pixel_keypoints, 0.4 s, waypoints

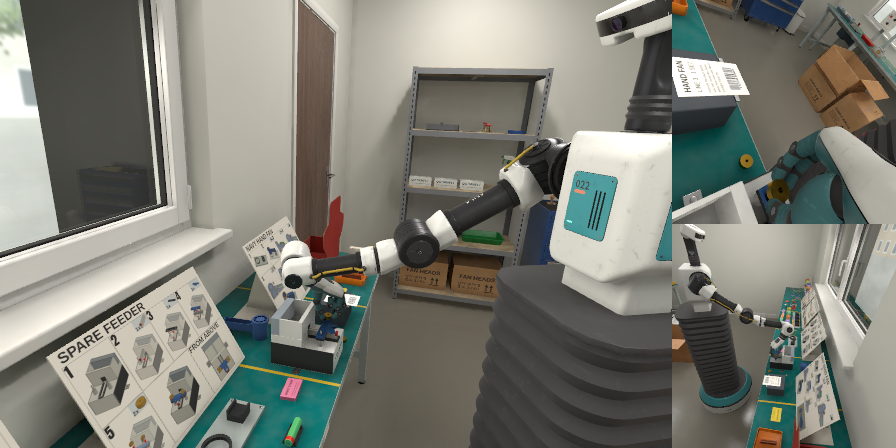R -24 263 1076, -4 96 28, 91 -8 40, 16, tips 16 31 124, 24 63 125, 6 62 125, -10 43 56, -22 42 51. Base. Camera 1424, 4 -96 -27

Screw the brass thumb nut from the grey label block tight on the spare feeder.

R492576500484635495498630504t500498500i500503500m500503500r500499500l501500500 B500500500
